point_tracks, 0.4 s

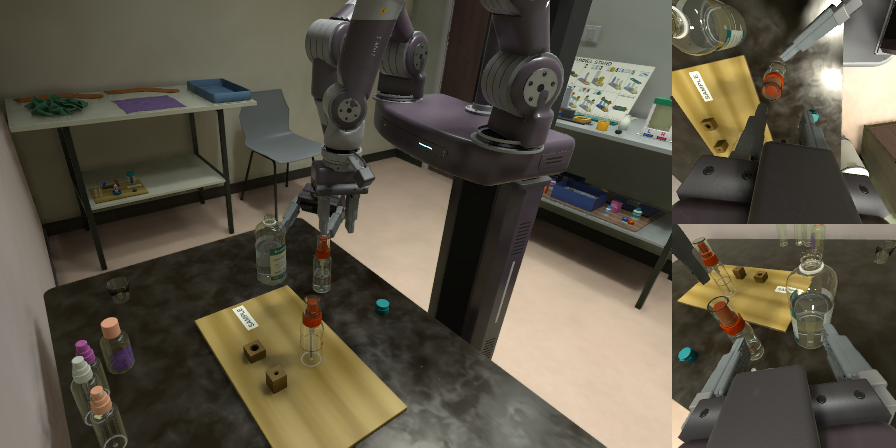R -68 21 887, -39 76 -52, -91 -23 34, 90. L 1 3 779, -6 88 47, 97 -6 24, 40. Base. Camera 537, 4 -88 -48
0: (325.7, 192.5, 0.950)
1: (326.2, 238.9, 0.868)
2: (281.0, 226.5, 0.906)
10: (339.6, 164.1, 0.722)
11: (350.9, 223.3, 0.787)
12: (319.9, 225.4, 0.772)
base: (0.000, 0.000, 0.000)

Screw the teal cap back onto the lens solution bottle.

0: (308.3, 188.2, 0.960)
1: (307.1, 233.5, 0.878)
2: (263.1, 221.4, 0.915)
10: (358.5, 183.7, 0.720)
11: (363.2, 237.1, 0.798)
12: (343.0, 248.6, 0.757)
